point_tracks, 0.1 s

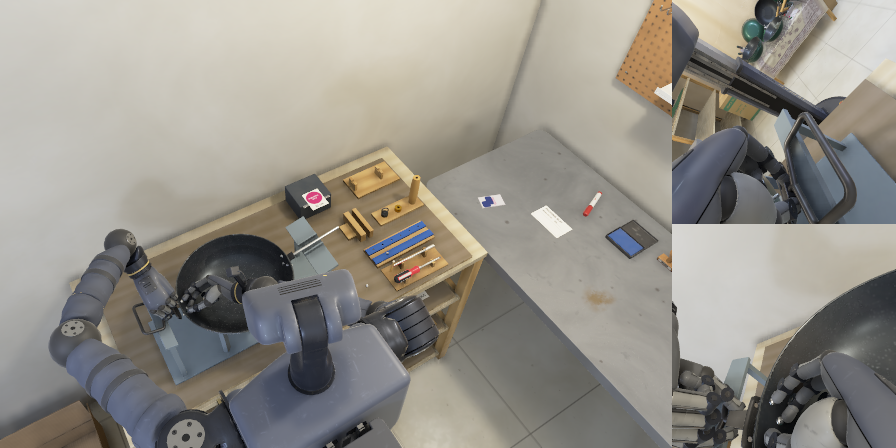R -385 210 1472, -82 57 3, -39 -59 71, 19, tips 15 27 124, 24 66 125, 4 55 125, -10 40 66, -21 39 59. L -438 225 1441, 19 51 84, -52 -67 52, 4, tips 15 -34 124, 16 -60 125, 6 -45 63, -10 -43 56, -22 -42 51. Base. Camera 1478, 2 -62 -78
0: (226.3, 276.5, 1.469)
1: (190.9, 307.5, 1.458)
2: (187.9, 297.4, 1.485)
3: (0.015, 0.027, 0.124)
4: (0.024, 0.066, 0.125)
5: (0.004, 0.055, 0.125)
6: (-0.010, 0.040, 0.066)
7: (-0.021, 0.039, 0.059)
10: (143.7, 291.3, 1.340)
11: (164.2, 306.6, 1.447)
12: (167.5, 313.4, 1.435)
13: (0.015, -0.034, 0.124)
14: (0.016, -0.060, 0.125)
15: (0.006, -0.045, 0.063)
16: (-0.010, -0.043, 0.056)
17: (-0.022, -0.042, 0.051)
base: (0.000, 0.000, 0.000)

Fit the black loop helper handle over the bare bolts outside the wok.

0: (226.4, 276.4, 1.469)
1: (191.0, 307.4, 1.458)
2: (187.9, 297.2, 1.485)
4: (0.023, 0.066, 0.125)
5: (0.004, 0.054, 0.125)
7: (-0.021, 0.039, 0.060)
10: (146.1, 291.1, 1.345)
11: (166.6, 306.8, 1.451)
12: (169.4, 312.7, 1.441)
13: (0.020, -0.072, 0.104)
14: (0.024, -0.022, 0.102)
16: (-0.010, -0.044, 0.055)
